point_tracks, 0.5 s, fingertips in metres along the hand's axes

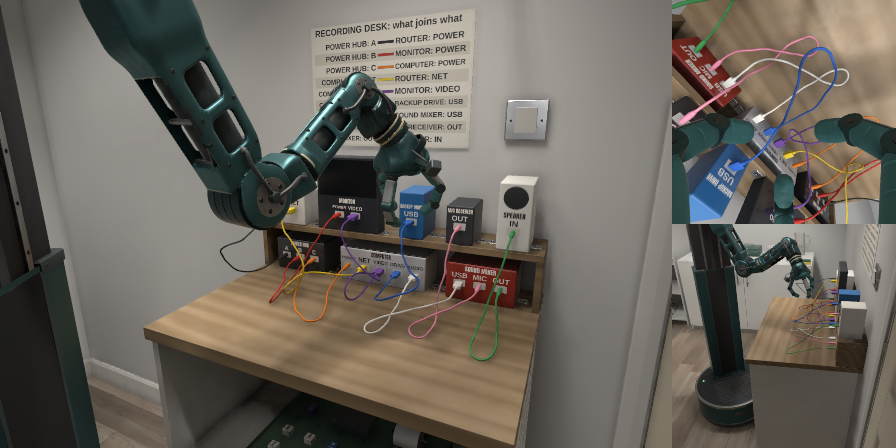R 132 -19 833, 14 87 48, -99 11 9, 58, tips 0 -37 143, 33 19 144, -33 19 144. Base. Camera 430, -2 -97 -26
0: (399.7, 153.8, 0.775)
1: (424.4, 210.8, 0.829)
2: (383.3, 215.2, 0.836)
3 thumb: (0.000, -0.037, 0.143)
4 index: (0.033, 0.019, 0.144)
5 middle: (-0.033, 0.019, 0.144)
base: (0.000, 0.000, 0.000)

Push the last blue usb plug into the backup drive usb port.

0: (446.9, 155.8, 0.699)
1: (460.3, 218.5, 0.765)
2: (415.2, 212.2, 0.782)
